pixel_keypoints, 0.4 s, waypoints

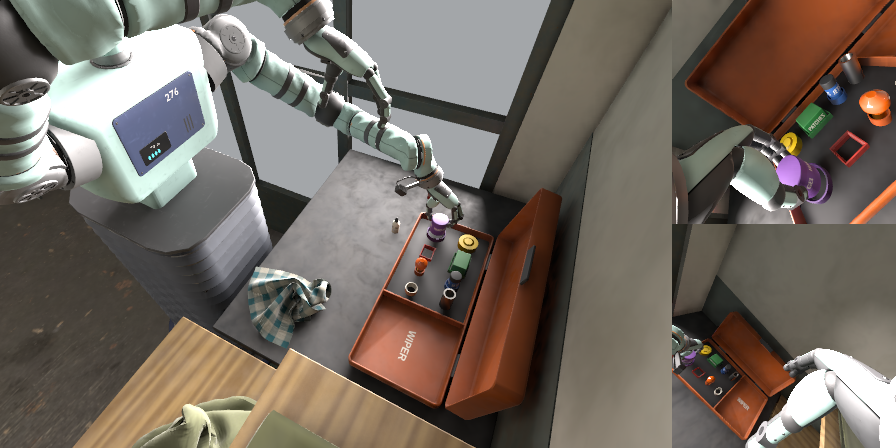R 24 -166 526, 3 64 77, 88 35 -32, 81, tips 13 -10 103, 18 89 104, 3 90 105. L 268 -10 926, 4 63 77, -88 -34 32, 36, tips 13 -14 104, 18 -63 105, 3 -63 105. Base. Camera 1527, -3 -64 -77

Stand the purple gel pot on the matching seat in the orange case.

R516197500 L611448509594492505610501511t501489498i500508499m501504499 B500500500
